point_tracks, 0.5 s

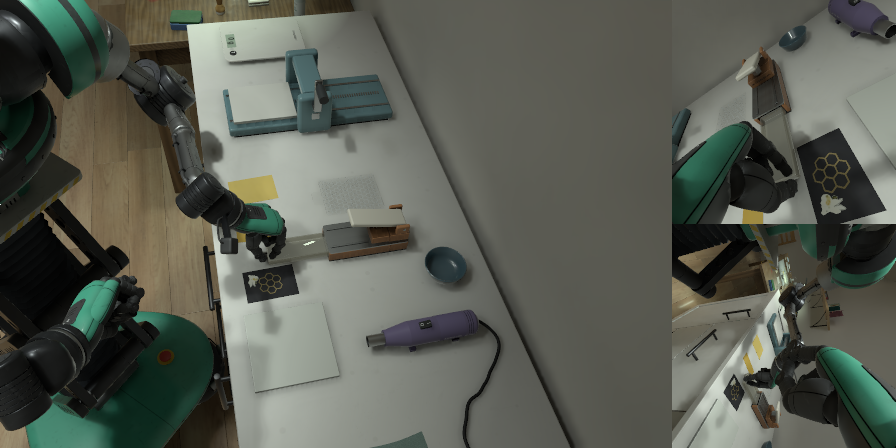R -272 131 796, 54 21 81, -29 -86 42, 0, tips 33 78 94, 29 110 122, 5 40 64, -10 38 59, -22 38 54. L -135 61 1111, -5 65 76, -92 27 -29, 0, tips 15 -38 125, 16 -57 125, 6 -44 74, -9 -40 66, -21 -39 59. Camera 1815, 6 -60 -80
0: (62.5, 308.4, 0.698)
1: (143.2, 322.6, 0.791)
2: (141.1, 309.4, 0.800)
3: (0.033, 0.078, 0.094)
4: (0.029, 0.110, 0.122)
5: (0.005, 0.040, 0.064)
6: (-0.010, 0.038, 0.059)
7: (-0.022, 0.038, 0.054)
10: (263.7, 213.8, 1.019)
11: (261.7, 255.5, 1.108)
12: (271.4, 252.6, 1.113)
13: (0.015, -0.038, 0.125)
14: (0.016, -0.057, 0.125)
15: (0.006, -0.044, 0.074)
16: (-0.009, -0.040, 0.066)
17: (-0.021, -0.039, 0.059)

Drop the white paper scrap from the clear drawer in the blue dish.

0: (62.1, 308.4, 0.698)
1: (142.9, 322.6, 0.791)
2: (140.8, 309.4, 0.800)
4: (0.029, 0.109, 0.122)
5: (0.005, 0.040, 0.065)
6: (-0.010, 0.038, 0.058)
10: (270.8, 210.6, 1.020)
11: (261.5, 253.8, 1.104)
12: (271.2, 251.7, 1.111)
14: (0.016, -0.053, 0.124)
15: (0.007, -0.043, 0.073)
16: (-0.010, -0.040, 0.066)
